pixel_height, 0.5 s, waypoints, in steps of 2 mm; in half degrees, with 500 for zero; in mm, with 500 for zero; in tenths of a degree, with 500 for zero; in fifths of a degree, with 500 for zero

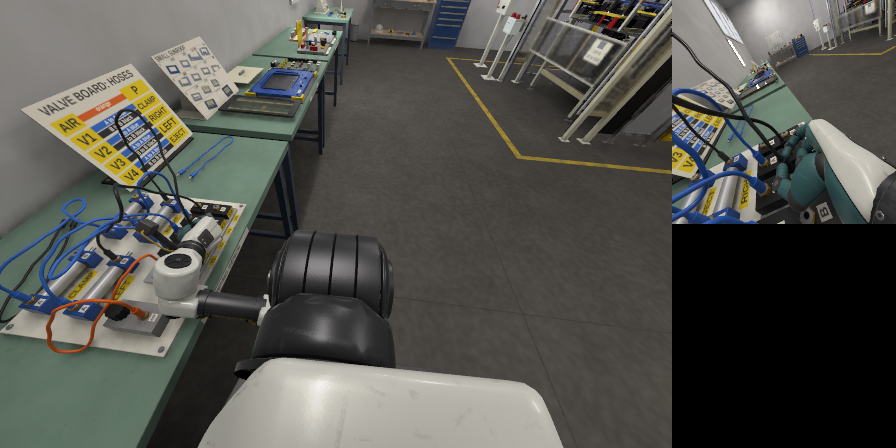R -376 495 409, -71 46 53, 60 0 80, 1, tips 18 35 106, 19 57 108, 7 45 62, -10 43 56, -22 42 51. Base. Head -85 49. Camera 577, 3 76 65, 100 -4 0

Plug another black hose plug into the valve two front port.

R193226040500501500499t502521488i504479482m500499501r500499500l500500500 B501500500
